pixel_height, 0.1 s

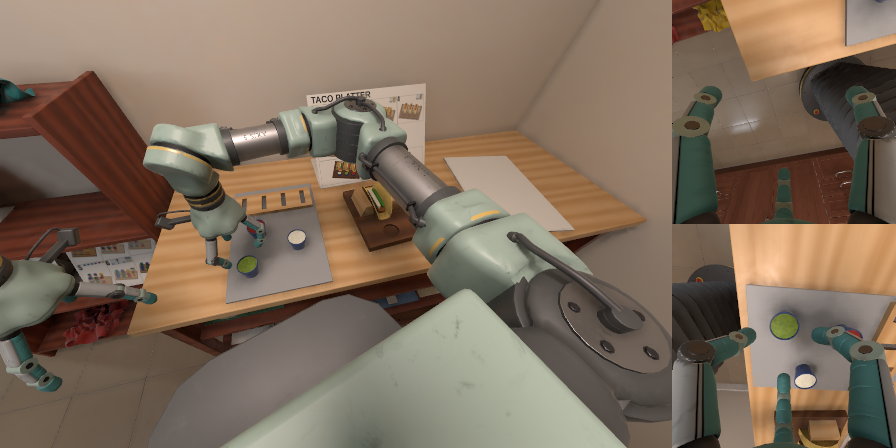R -224 428 284, 0 100 0, 23 0 97, 72, tips 0 -44 147, 38 22 147, -38 22 147. L -398 386 109, 0 100 0, 88 0 48, 142, tips 0 82 147, 71 -41 147, -71 -41 147. Base. Head -29 50. Camera 554, 0 77 64, 100 0 0

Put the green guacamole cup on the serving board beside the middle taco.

R238248117500500500499t500501500i500500500m500500500 L091321168 B500500500
